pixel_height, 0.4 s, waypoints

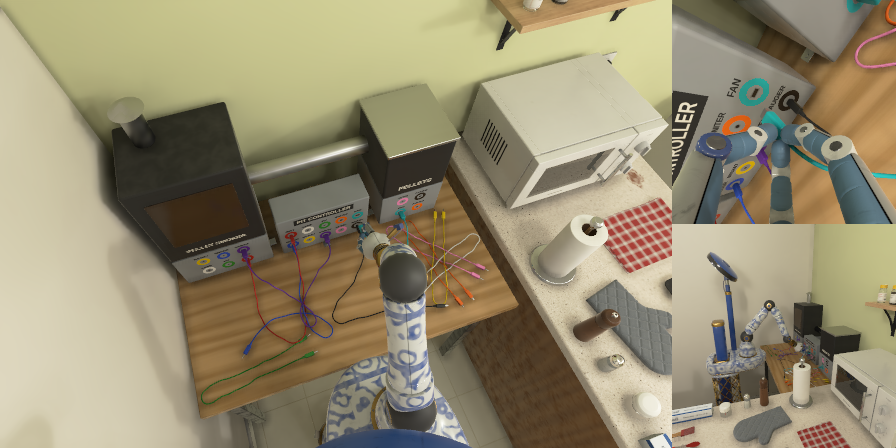R 79 1207 642, -26 64 72, 22 77 -60, 6, tips 0 -16 147, 8 1 147, -8 1 147. Base. Camera 1335, -1 87 49, 100 1 0

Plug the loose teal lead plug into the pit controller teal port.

R363230125500502500494t500500500i488499495m511499495
